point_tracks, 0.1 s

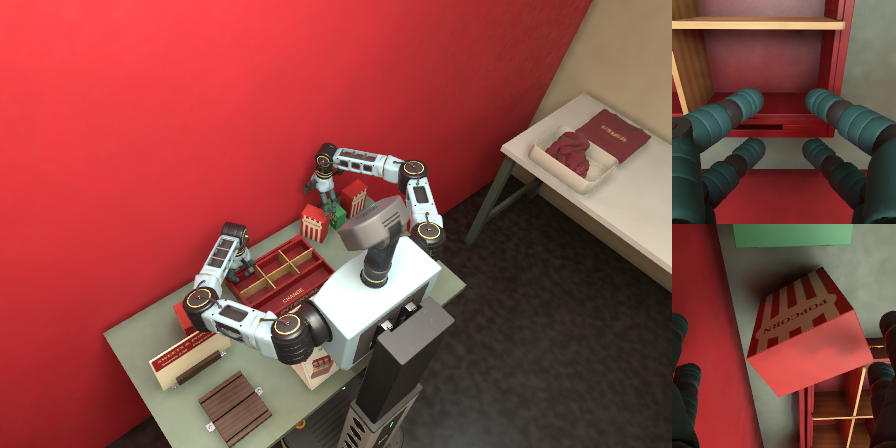R -61 -88 1838, -14 65 75, 61 65 -46, 112, tips 19 -66 131, 19 66 131, -19 66 131, -19 -66 131. L -334 167 1704, -9 62 78, -76 46 -45, 24, tips 19 20 131, 19 -20 131, -19 -20 131, -19 21 131. Base. Camera 1548, 9 -62 -78
0: (322.3, 176.0, 1.748)
1: (308.2, 188.4, 1.868)
2: (329.1, 210.7, 1.808)
3: (0.019, -0.066, 0.131)
4: (0.019, 0.066, 0.131)
5: (-0.019, 0.066, 0.131)
6: (-0.019, -0.066, 0.131)
10: (235.6, 251.4, 1.610)
11: (232.5, 274.7, 1.694)
12: (243.4, 268.2, 1.714)
13: (0.019, 0.020, 0.131)
14: (0.019, -0.020, 0.131)
15: (-0.019, -0.020, 0.131)
16: (-0.019, 0.021, 0.131)
base: (0.000, 0.000, 0.000)

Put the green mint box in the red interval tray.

0: (333.8, 172.8, 1.777)
1: (320.6, 184.3, 1.900)
2: (341.1, 206.5, 1.839)
10: (235.5, 251.4, 1.610)
11: (232.5, 274.7, 1.694)
12: (243.5, 268.2, 1.714)
15: (-0.019, -0.021, 0.131)
